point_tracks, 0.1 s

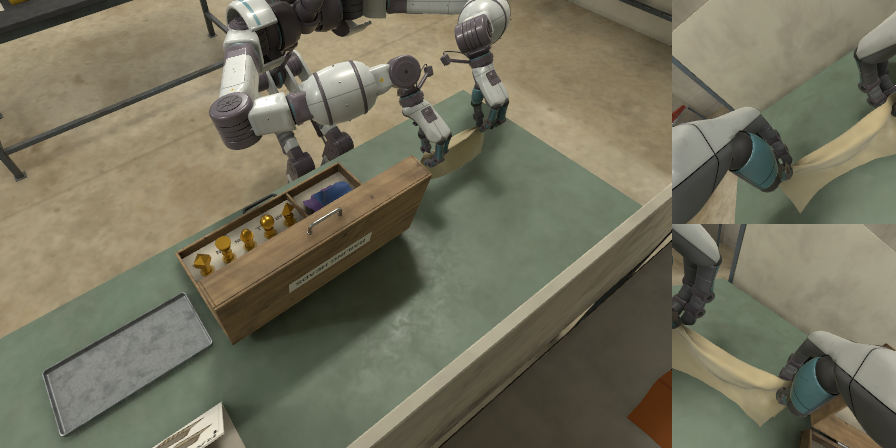R 265 -190 1261, 5 62 78, 59 61 -52, 0, tips 22 50 151, 30 68 154, 6 66 153. L 433 -296 1317, 4 61 79, -58 -63 52, 0, tips 23 -50 152, 30 -68 154, 6 -64 152. Base. Camera 1056, -4 -61 -79
0: (434.1, 121.9, 1.167)
1: (426.4, 153.8, 1.266)
2: (431.4, 157.6, 1.256)
3: (0.022, 0.050, 0.151)
4: (0.030, 0.068, 0.154)
5: (0.006, 0.066, 0.153)
10: (491.1, 88.2, 1.223)
11: (479.1, 121.1, 1.322)
12: (484.2, 124.6, 1.312)
13: (0.023, -0.050, 0.152)
14: (0.030, -0.068, 0.154)
15: (0.006, -0.064, 0.152)
base: (0.000, 0.000, 0.000)

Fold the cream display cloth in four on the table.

0: (430.2, 119.4, 1.176)
1: (422.6, 151.1, 1.276)
2: (427.5, 154.9, 1.265)
3: (0.024, 0.069, 0.143)
4: (0.029, 0.054, 0.148)
5: (0.006, 0.062, 0.150)
10: (486.4, 86.0, 1.232)
11: (474.5, 118.7, 1.332)
12: (479.6, 122.1, 1.322)
13: (0.024, -0.071, 0.143)
14: (0.029, -0.053, 0.147)
15: (0.007, -0.060, 0.150)
